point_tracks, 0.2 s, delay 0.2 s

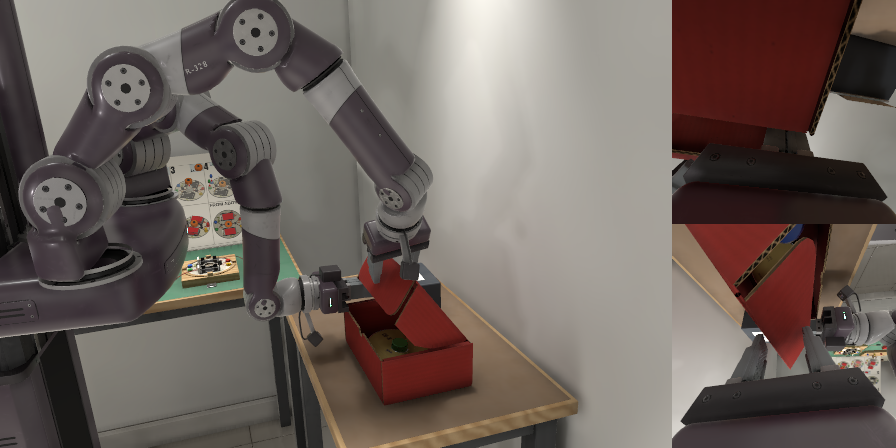R 95 76 929, 1 60 80, -95 25 -18, 51. L 82 117 1040, 97 -8 24, -25 -28 93, 7. Base. Camera 543, -7 -95 -30
0: (396.4, 225.9, 0.833)
1: (409.7, 262.1, 0.935)
2: (371.1, 273.0, 0.923)
10: (316.9, 291.4, 1.012)
11: (375.8, 281.7, 1.053)
12: (380.3, 287.0, 1.028)
base: (0.000, 0.000, 0.000)

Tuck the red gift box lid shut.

0: (399.8, 231.6, 0.837)
1: (412.9, 266.8, 0.939)
2: (374.8, 277.9, 0.927)
10: (316.5, 290.6, 1.013)
11: (374.3, 279.4, 1.060)
12: (381.2, 287.7, 1.022)
